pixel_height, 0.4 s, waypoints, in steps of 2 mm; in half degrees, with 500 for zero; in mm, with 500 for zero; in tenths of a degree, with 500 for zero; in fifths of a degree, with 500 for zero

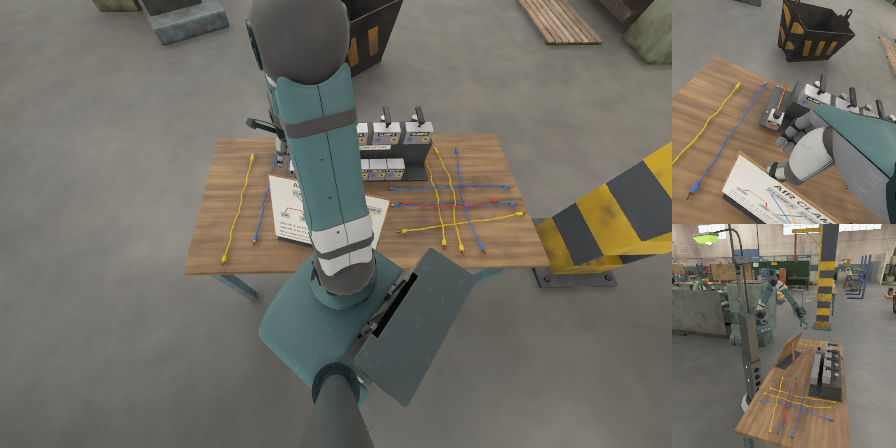R -173 632 555, -30 92 -27, 18 33 93, 27, tips 15 26 124, 21 68 125, 4 67 126. Base. Head -51 63. Camera 1811, 0 89 45, 100 0 0

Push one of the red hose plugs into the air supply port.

R282159590500500500500t500499500i500500500m500500500 B471501447 E500500
